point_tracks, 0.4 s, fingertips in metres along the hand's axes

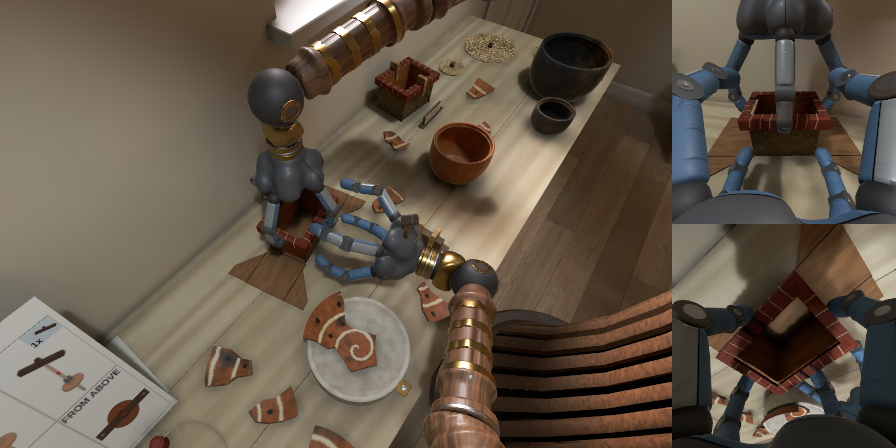R -82 -28 766, 2 55 83, 89 37 -27, 110, tips 0 -63 179, 78 3 178, -1 67 179, -79 3 179. L -2 0 731, -89 -37 28, 31 -92 -24, 144, tips 0 83 179, 82 0 179, 0 -81 179, -83 0 179. Base. Camera 720, -2 -55 -83
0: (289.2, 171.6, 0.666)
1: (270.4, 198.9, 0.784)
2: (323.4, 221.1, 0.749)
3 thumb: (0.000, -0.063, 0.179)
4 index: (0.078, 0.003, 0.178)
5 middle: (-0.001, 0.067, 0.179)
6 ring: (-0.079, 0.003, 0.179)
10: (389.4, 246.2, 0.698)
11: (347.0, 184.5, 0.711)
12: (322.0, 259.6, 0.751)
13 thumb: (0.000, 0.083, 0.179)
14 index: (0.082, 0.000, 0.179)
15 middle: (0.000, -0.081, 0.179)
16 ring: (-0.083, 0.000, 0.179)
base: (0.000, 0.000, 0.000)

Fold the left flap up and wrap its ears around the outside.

0: (287.7, 172.0, 0.665)
1: (273.3, 198.6, 0.783)
2: (317.2, 222.0, 0.748)
3 thumb: (0.000, -0.047, 0.176)
4 index: (0.033, 0.012, 0.169)
5 middle: (-0.002, 0.020, 0.163)
6 ring: (-0.033, 0.013, 0.170)
10: (430.8, 259.8, 0.645)
11: (380.9, 189.8, 0.651)
12: (359.5, 278.6, 0.726)
13 thumb: (0.000, 0.095, 0.179)
14 index: (0.094, 0.000, 0.179)
15 middle: (0.000, -0.095, 0.179)
16 ring: (-0.095, 0.000, 0.179)
